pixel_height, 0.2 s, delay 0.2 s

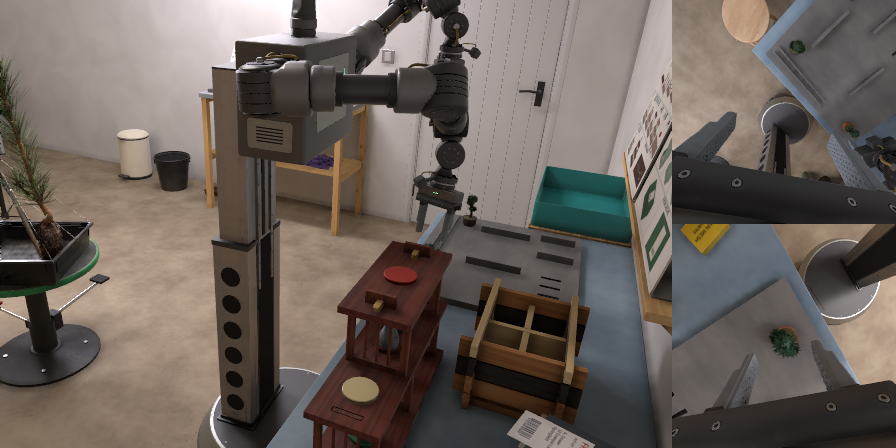R 275 591 1321, -14 98 -15, -74 0 67, 64. L 340 308 1657, 0 100 0, 17 0 -99, 110. Base. Camera 732, 2 40 92, 100 -4 0

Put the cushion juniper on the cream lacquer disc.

R429244104499499500500 L445098424 B500500500
